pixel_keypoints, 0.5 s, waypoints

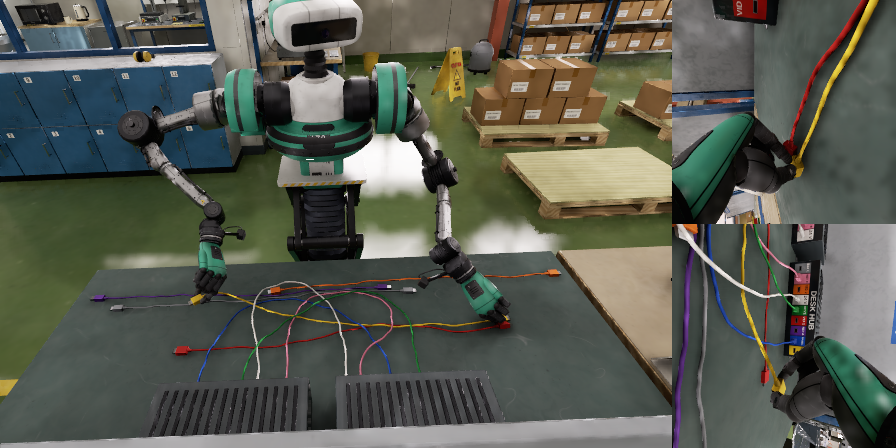R -356 188 966, -51 86 5, 66 42 -62, 7, tips 15 32 124, 16 63 126, 7 45 63, -10 44 55, -22 42 51. L 423 240 957, 74 51 44, -7 -59 81, 0, tips 15 -37 124, 16 -53 126, 6 -43 74, -10 -40 66, -21 -39 60. Base. Camera 795, -3 -81 -59

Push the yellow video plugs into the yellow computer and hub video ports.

R387547500364602497366608502t501514496i502486496m500500500r500499500l500500500 L632601490656625494660637488t500509500i499488500m500500500r500500500l500500500 B500500500
